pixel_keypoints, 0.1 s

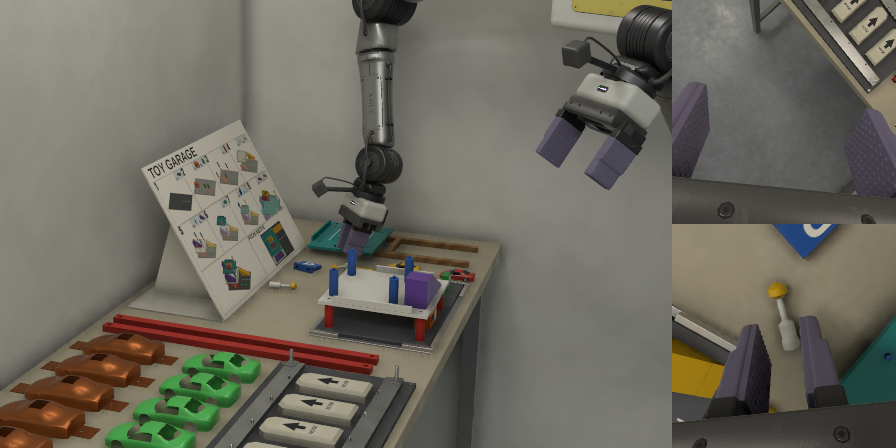R 28 45 2025, -33 93 16, -39 -29 88, 23. L 286 -74 1208, -55 83 6, -36 -30 89, 94. Base. Camera 724, 2 -95 -31

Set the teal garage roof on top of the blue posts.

R533441498 L794280500 B500500500
